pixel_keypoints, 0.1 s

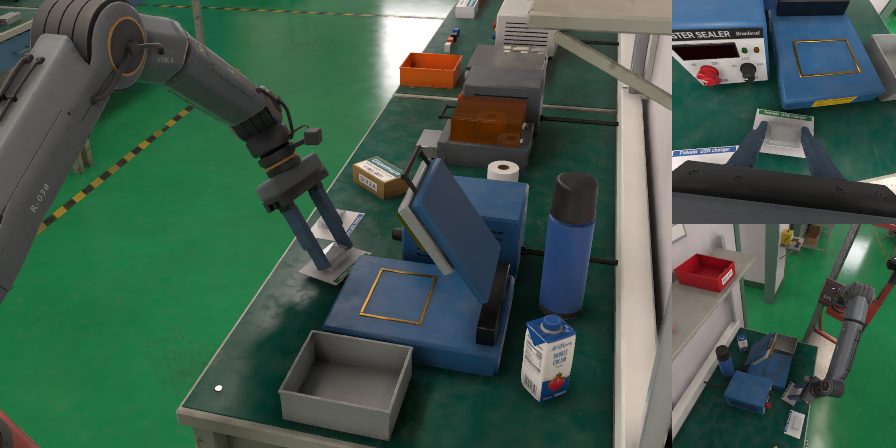R -5 50 1329, 49 86 16, -55 44 -71, 60. Camera 746, -4 -86 -50

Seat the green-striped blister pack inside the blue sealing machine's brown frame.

R458428481505504482481534483
